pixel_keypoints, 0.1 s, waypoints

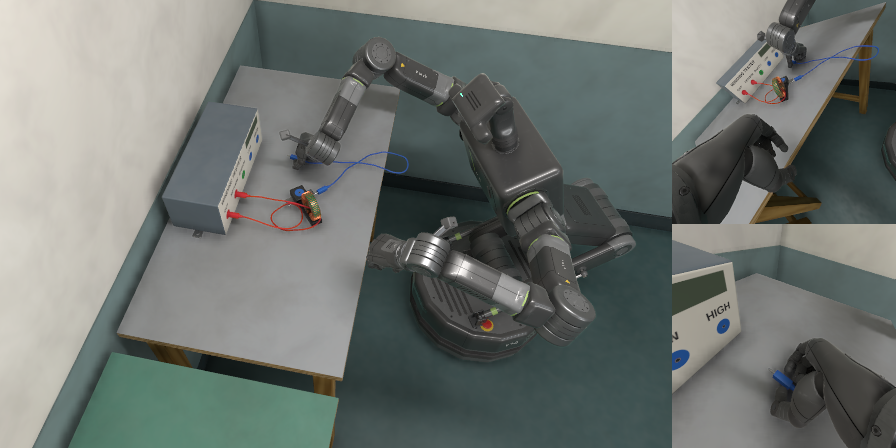R -119 -191 1646, -43 49 76, 10 -81 57, 12, tips 17 28 106, 17 66 108, 7 44 74, -10 40 66, -22 39 60. L 125 92 1300, 6 51 86, 74 55 -38, 12, tips 15 -28 124, 15 -66 126, 6 -44 74, -10 -40 66, -21 -39 60. Base. Camera 2056, 1 -58 -82

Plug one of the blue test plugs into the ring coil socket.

R474370496458410499462396502t499500500i500500500m500500500r500500499l500500499 L553520499558564499546549501t500500500i500500500m500500500r500500500l501500500 B500500499
